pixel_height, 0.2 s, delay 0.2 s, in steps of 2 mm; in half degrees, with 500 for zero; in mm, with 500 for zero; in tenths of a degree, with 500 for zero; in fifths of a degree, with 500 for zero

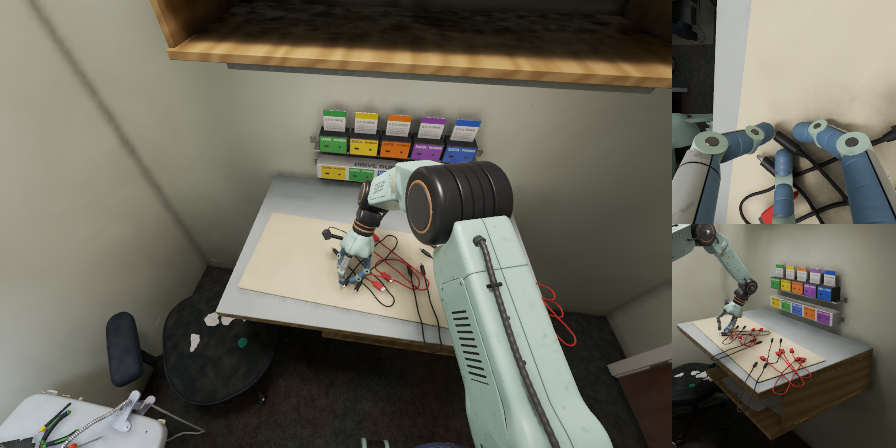R 28 706 395, -29 85 -43, 47 52 71, 22, tips 0 -19 146, 16 9 146, -16 9 146. Base. Head 8 50. Camera 1555, 0 77 64, 100 0 0

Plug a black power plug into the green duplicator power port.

R340273424500530501501t500500500i500500500m500501501 B500500500
